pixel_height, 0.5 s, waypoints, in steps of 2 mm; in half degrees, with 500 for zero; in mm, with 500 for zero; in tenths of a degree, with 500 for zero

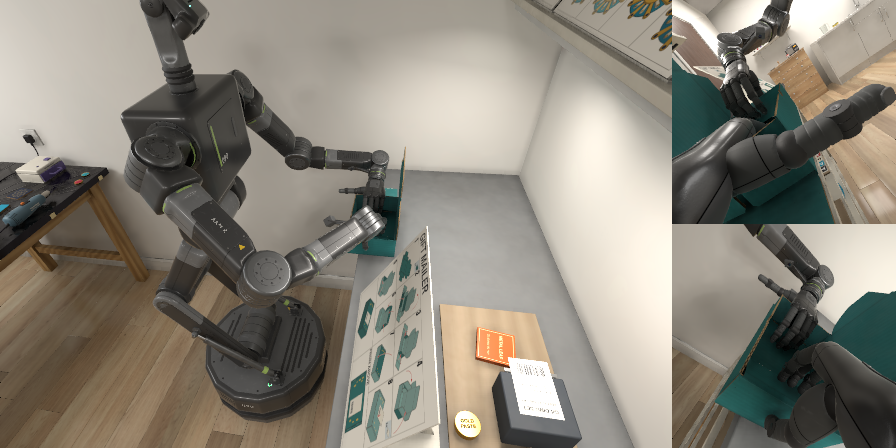R 65 738 809, 3 99 16, 21 -16 96, 43, tips 15 20 124, 21 76 125, 4 78 125, -13 75 121, -28 75 109. L 75 792 989, -15 88 -45, 14 47 87, 60, tips 123 -19 41, 21 -91 126, 3 -96 126, -13 -91 122, -28 -92 108. Base. Camera 1606, -3 64 77, 100 4 0

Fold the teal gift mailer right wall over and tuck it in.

R366240432488500503480t500505499i499493500m500496500r500500500l501498500 L365218402501500502497t500500500i501501501m500503501r500500500l501500500
